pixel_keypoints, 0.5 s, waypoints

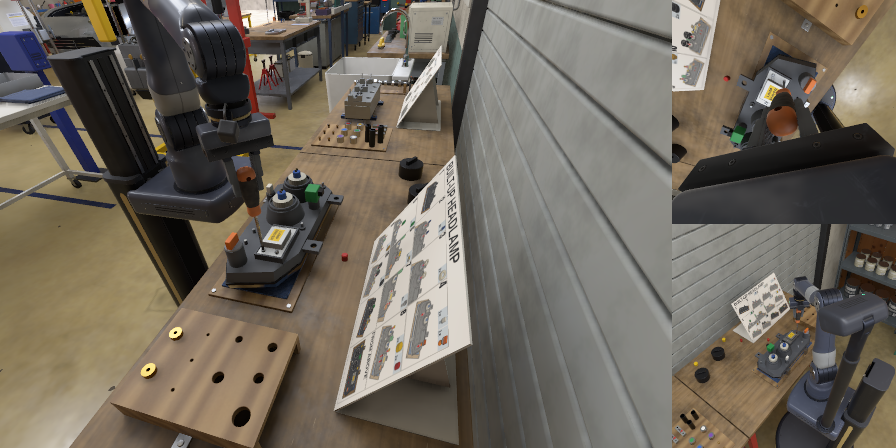R -164 -71 582, 3 78 62, -86 34 -38, 32. Base. Camera 1417, -3 -78 -63

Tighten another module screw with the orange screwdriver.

R395348501414445477407441527 B500500500
